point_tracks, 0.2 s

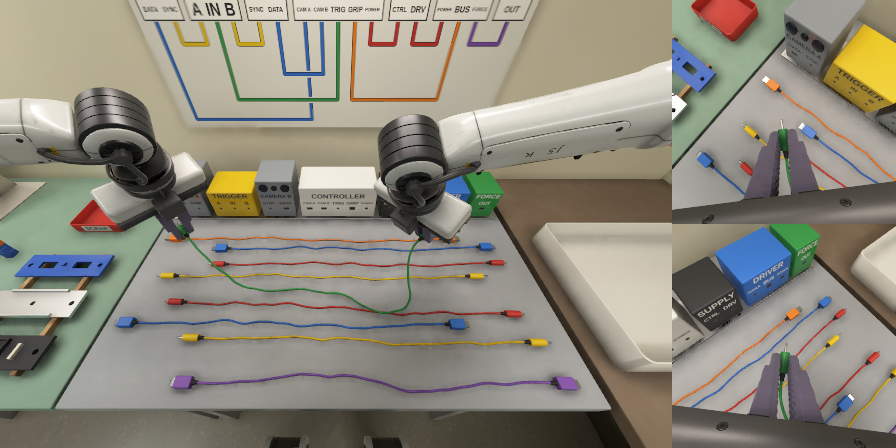R 173 16 480, 38 34 86, 67 54 -50, 11. L -302 10 488, -27 43 86, 69 -54 48, 11. Base. Head 0 48. Camera 497, 0 -67 -74
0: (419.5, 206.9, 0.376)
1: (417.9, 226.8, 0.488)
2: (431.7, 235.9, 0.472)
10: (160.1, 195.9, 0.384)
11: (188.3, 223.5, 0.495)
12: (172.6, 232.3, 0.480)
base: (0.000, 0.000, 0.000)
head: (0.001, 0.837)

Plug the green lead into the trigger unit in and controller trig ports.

0: (402.5, 206.7, 0.382)
1: (401.8, 225.5, 0.495)
2: (410.9, 230.3, 0.487)
10: (164.3, 194.5, 0.391)
11: (192.5, 222.2, 0.502)
12: (182.2, 226.8, 0.494)
head: (0.002, 0.837)
